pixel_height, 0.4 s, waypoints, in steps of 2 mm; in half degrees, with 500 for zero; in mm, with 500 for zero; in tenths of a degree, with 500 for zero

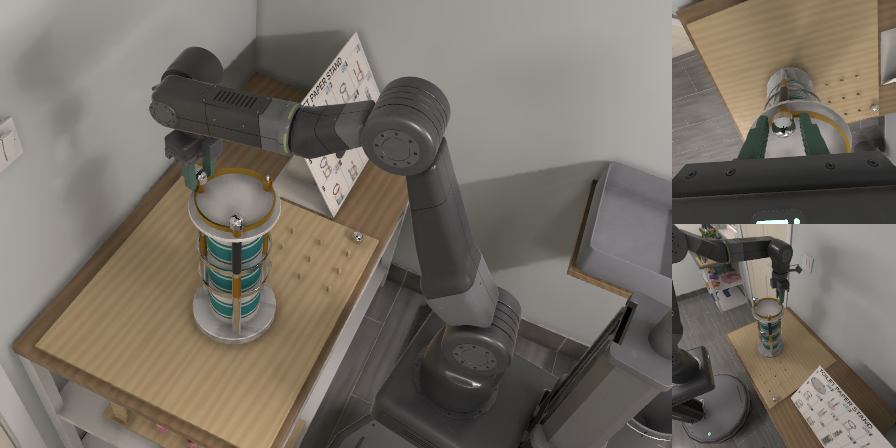R -146 915 855, 0 100 0, 58 0 81, 37. Base. Camera 2066, 9 76 64, 99 -11 0

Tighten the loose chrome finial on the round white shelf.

R199174576500493500463 B500500500
